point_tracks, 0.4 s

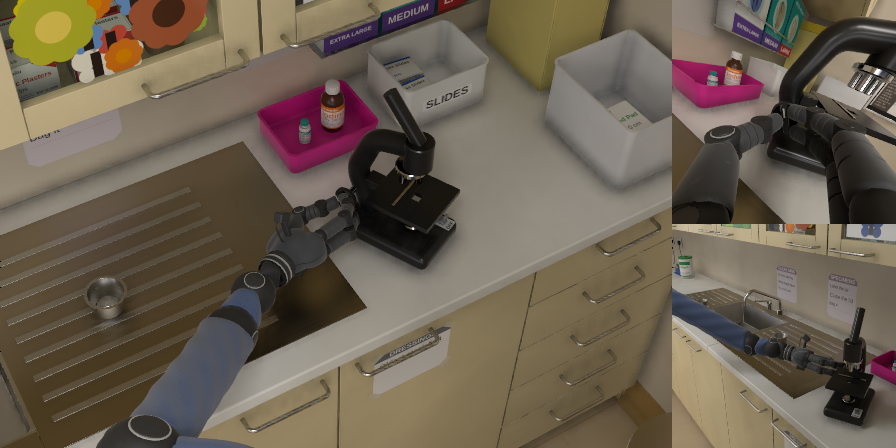R 2 -32 2052, 54 -57 62, 82 17 -55, 6, tips 0 -13 176, 15 14 176, -15 18 177. Camera 1602, 1 -66 -75
0: (299.5, 243.5, 1.977)
1: (330.2, 204.4, 2.059)
2: (341.8, 206.7, 2.045)
3: (0.000, -0.013, 0.176)
4: (0.015, 0.014, 0.176)
5: (-0.015, 0.018, 0.177)

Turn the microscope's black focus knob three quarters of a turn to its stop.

0: (299.8, 243.1, 1.976)
1: (333.0, 201.4, 2.050)
2: (340.7, 209.2, 2.050)
3: (0.000, -0.004, 0.172)
4: (0.015, 0.011, 0.175)
5: (-0.015, 0.013, 0.176)
